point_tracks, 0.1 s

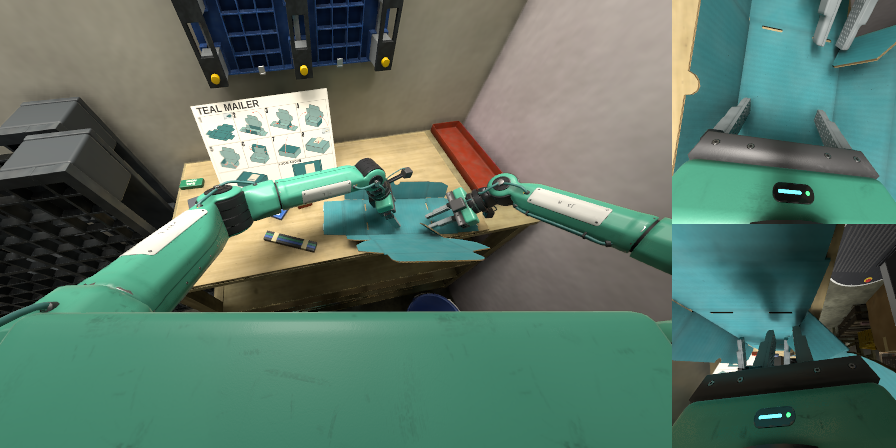R 309 -10 733, -70 39 60, 14 90 -42, 25. L 199 -41 771, 52 46 72, 1 84 -54, 95. Base. Head 0 57. Camera 657, 0 -54 -84
0: (469.5, 203.4, 0.661)
1: (428.2, 213.6, 0.743)
2: (432.7, 226.1, 0.724)
10: (380.0, 191.4, 0.684)
11: (396.0, 225.3, 0.740)
12: (390.8, 197.8, 0.802)
base: (0.000, 0.000, 0.000)
head: (-0.003, 0.999)

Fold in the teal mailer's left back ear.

0: (477.0, 195.9, 0.667)
1: (435.9, 207.6, 0.751)
2: (440.7, 219.7, 0.732)
10: (379.8, 193.4, 0.694)
11: (395.1, 226.8, 0.750)
12: (390.1, 199.5, 0.812)
